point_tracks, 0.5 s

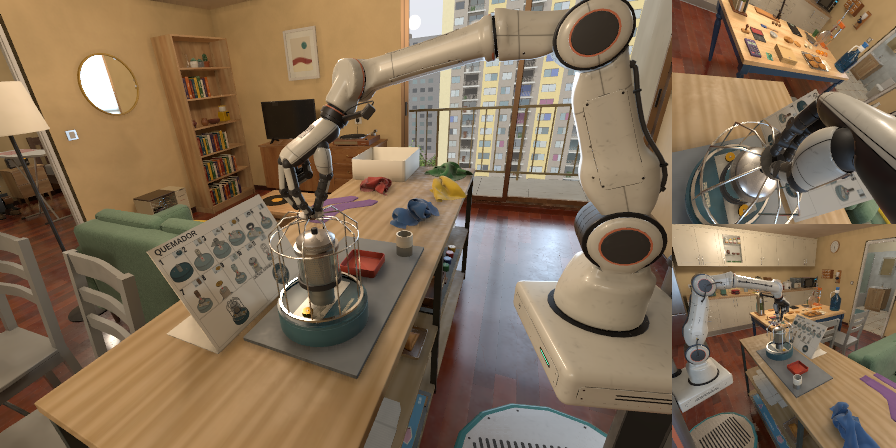R -59 -44 784, 9 91 41, -95 20 -23, 6, tips 21 51 177, 34 77 178, 9 79 178, -14 60 80, -31 60 73. Camera 1426, -8 -91 -40
0: (303.2, 153.3, 0.735)
1: (315.0, 203.3, 0.787)
2: (304.4, 205.2, 0.782)
3: (0.021, 0.051, 0.177)
4: (0.034, 0.077, 0.178)
5: (0.009, 0.079, 0.178)
6: (-0.014, 0.060, 0.080)
7: (-0.031, 0.060, 0.073)

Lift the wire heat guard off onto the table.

0: (296.0, 95.5, 0.688)
1: (307.9, 152.9, 0.739)
2: (299.0, 154.3, 0.735)
3: (0.023, 0.071, 0.170)
4: (0.032, 0.068, 0.175)
5: (0.009, 0.070, 0.174)
6: (-0.014, 0.060, 0.079)
7: (-0.030, 0.059, 0.072)
